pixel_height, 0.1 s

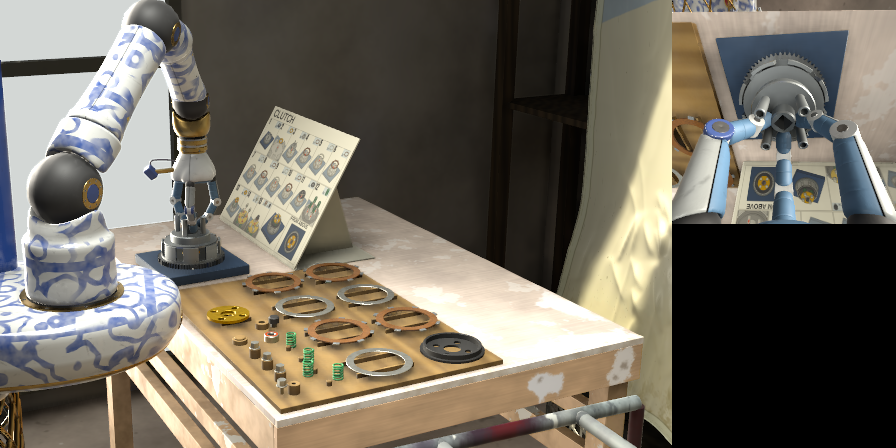R -284 609 2048, 1 100 -2, 5 2 100, 20, tips 0 -23 146, 18 11 146, -9 5 142. Base. Camera 708, 0 29 96, 100 -1 0

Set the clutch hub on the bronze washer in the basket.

R194224094500500500484t501513494i488487493m505497497 B500500500
